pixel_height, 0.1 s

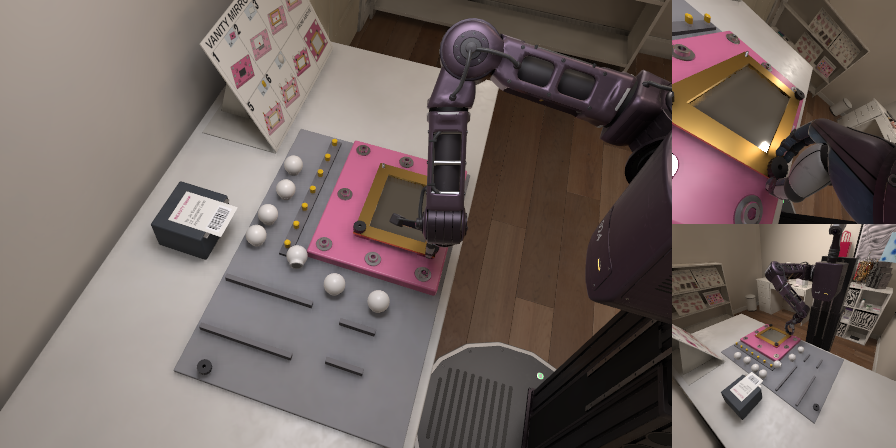R 227 875 566, -5 99 -9, 46 10 88, 28, tips 13 19 105, 20 60 105, 5 60 105, -8 34 55, -18 32 50. Base. Camera 943, 3 82 57, 100 -4 0

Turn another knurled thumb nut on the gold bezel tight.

R432245068500501500494t500506500i500495500m500495500r500500500l500500500 B500500500
